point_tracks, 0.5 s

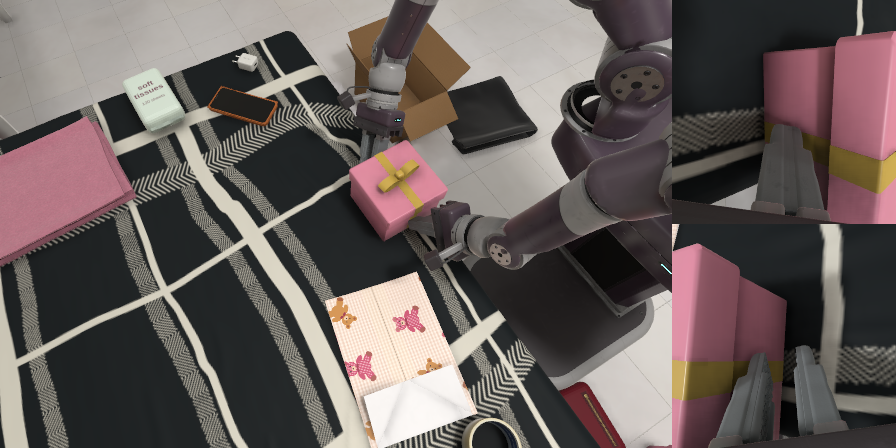R 74 -126 885, -14 90 42, -65 -41 65, 21. L 162 -1 825, -50 -14 86, -23 -93 -28, 0. Camera 1330, -1 -44 -90
0: (380.3, 107.0, 0.835)
1: (376.3, 167.0, 0.872)
2: (363.0, 161.0, 0.898)
10: (462.4, 231.6, 0.722)
11: (415.6, 217.6, 0.822)
12: (417.3, 226.9, 0.828)

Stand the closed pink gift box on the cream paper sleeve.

0: (381.5, 104.6, 0.824)
1: (378.4, 165.7, 0.859)
2: (364.4, 159.7, 0.886)
10: (462.3, 226.1, 0.711)
11: (414.7, 211.8, 0.811)
12: (416.4, 221.4, 0.816)
